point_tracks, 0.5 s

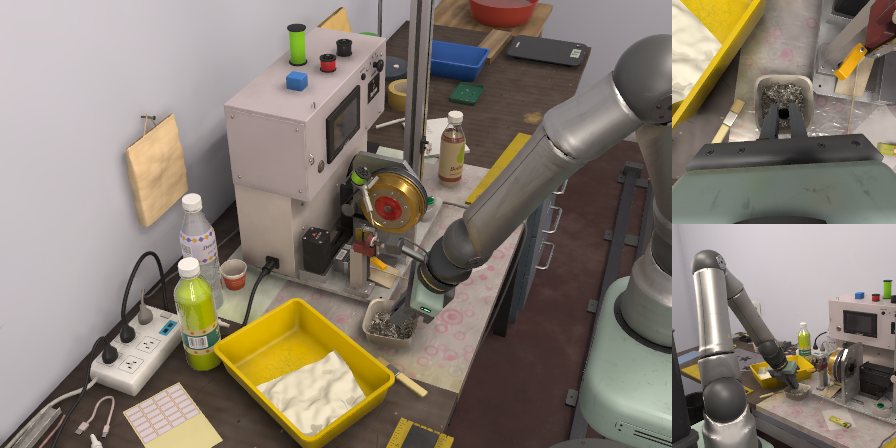R 108 153 1239, -41 56 72, 19 -72 67, 14. Camera 923, -2 -80 -60
0: (432.8, 276.7, 1.153)
1: (396.3, 319.9, 1.228)
2: (398.9, 304.3, 1.250)

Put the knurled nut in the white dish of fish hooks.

0: (427.9, 285.4, 1.168)
1: (392.6, 324.4, 1.247)
2: (394.2, 315.1, 1.261)
